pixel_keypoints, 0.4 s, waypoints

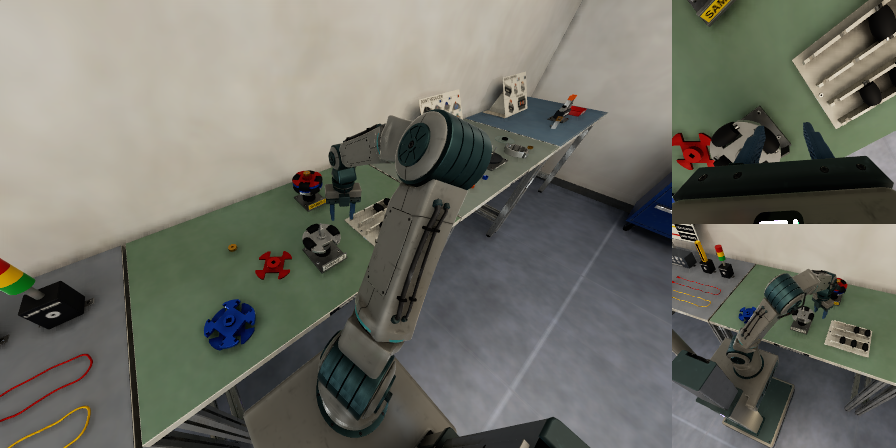R 21 -29 783, -1 72 69, 99 -7 8, 54. Base. Camera 633, 0 -73 -69

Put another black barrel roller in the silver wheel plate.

R528445532516482543535489514 B500500500
